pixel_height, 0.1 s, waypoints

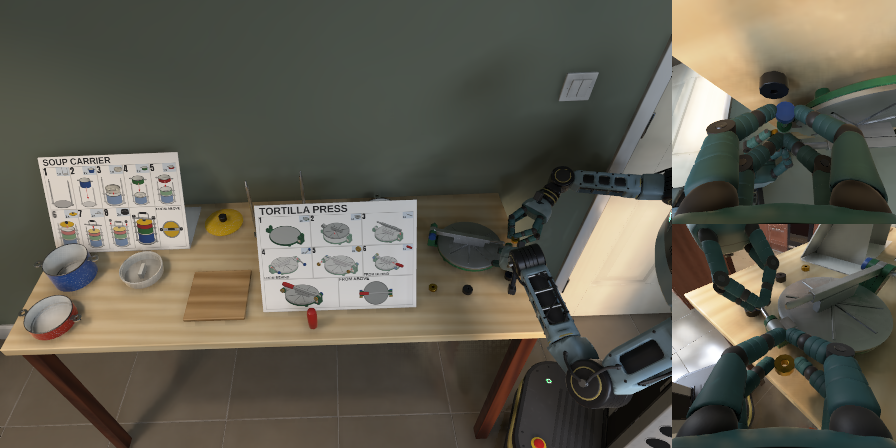R 499 1032 953, -66 47 -59, -67 0 74, 0, tips 19 -4 130, 19 9 130, -19 19 131, -19 -18 131. L 457 1033 860, 15 76 63, -96 -5 29, 15, tips 18 17 130, 19 -14 130, -19 -5 131, -19 4 131. Base. Camera 1080, -3 71 70, 100 4 0

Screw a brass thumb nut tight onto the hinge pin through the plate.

R515235047500500500501t500501499i500497499m500496500r500505499 L510258047503500506486t499474486i504538474m500538469r500462468 B500499500
